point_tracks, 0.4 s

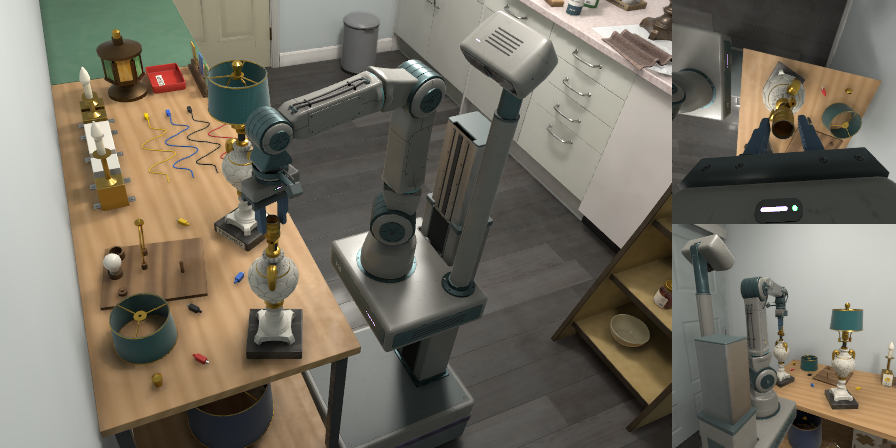R -132 -3 1210, -5 74 67, -76 40 -51, 40. Base. Camera 1204, 5 -74 -67
0: (269.7, 175.2, 1.130)
1: (282.7, 215.6, 1.225)
2: (259.1, 227.2, 1.195)
base: (0.000, 0.000, 0.000)

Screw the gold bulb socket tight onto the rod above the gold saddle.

0: (269.7, 175.4, 1.130)
1: (279.7, 217.1, 1.222)
2: (262.3, 226.1, 1.199)
